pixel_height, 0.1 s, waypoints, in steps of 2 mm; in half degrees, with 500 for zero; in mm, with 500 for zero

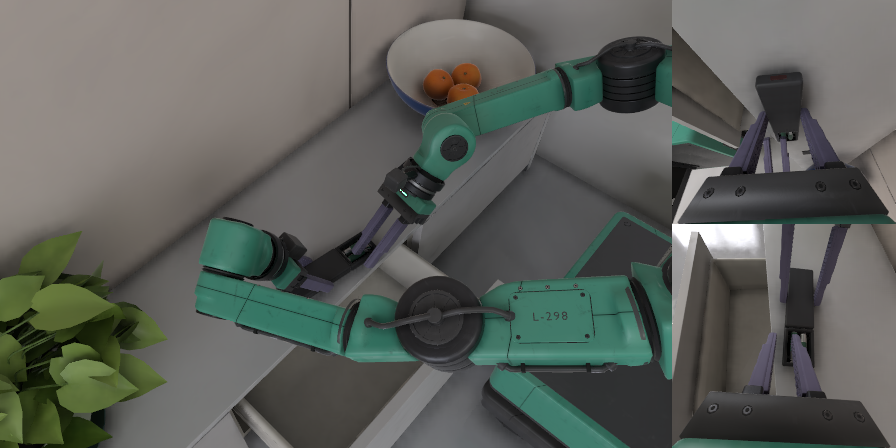R 34 781 505, -54 74 -39, -60 -1 80, 21. L -48 788 473, 42 85 32, -61 0 79, 47. Camera 1069, -2 81 59, 100 2 0

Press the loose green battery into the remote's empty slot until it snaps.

R366252146500499498501 L315273141499502500490
